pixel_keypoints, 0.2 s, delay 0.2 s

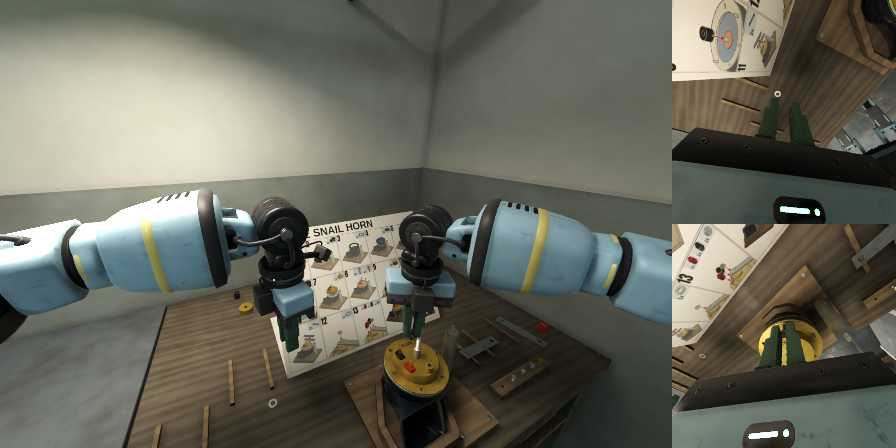R 146 204 462, -1 94 34, 100 4 -8, 8. L -81 196 411, 0 94 34, 56 28 -78, 16. Base. Camera 466, 0 -94 -34

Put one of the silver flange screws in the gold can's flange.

R582579505568658504579659505
